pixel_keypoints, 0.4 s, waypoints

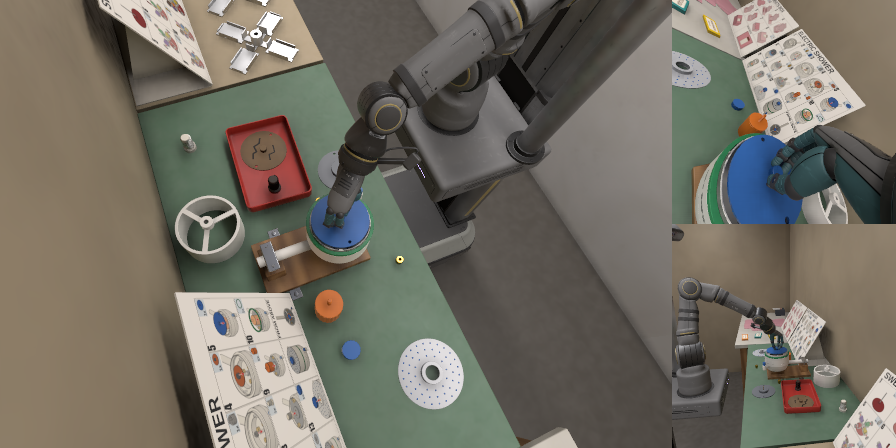R 9 -14 711, -6 38 92, -56 76 -35, 8, tips 13 29 104, 20 49 105, 5 49 105. Base. Camera 804, 5 -38 -92

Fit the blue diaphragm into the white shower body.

R510441505507482502502494505t502516494i498491497m500492497 B500500500
